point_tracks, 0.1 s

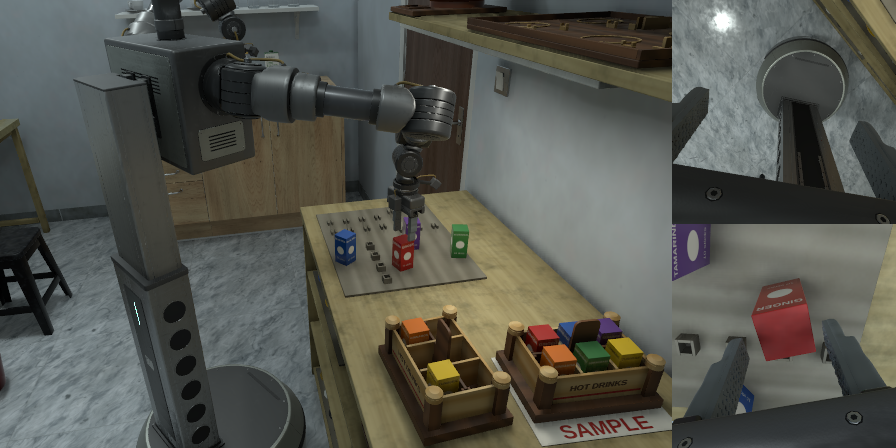R 189 20 1375, 3 89 46, 47 40 -79, 58. L -301 -390 1556, 2 89 46, 69 31 -65, 110. Base. Camera 770, -2 -89 -46
0: (404.9, 190.5, 1.320)
1: (395.2, 224.7, 1.406)
2: (411.5, 236.2, 1.344)
10: (234.6, 58.5, 1.501)
11: (251.1, 101.6, 1.513)
12: (227.6, 95.4, 1.598)
base: (0.000, 0.000, 0.000)

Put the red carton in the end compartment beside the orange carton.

0: (404.2, 194.6, 1.323)
1: (394.7, 228.5, 1.409)
2: (410.8, 240.1, 1.347)
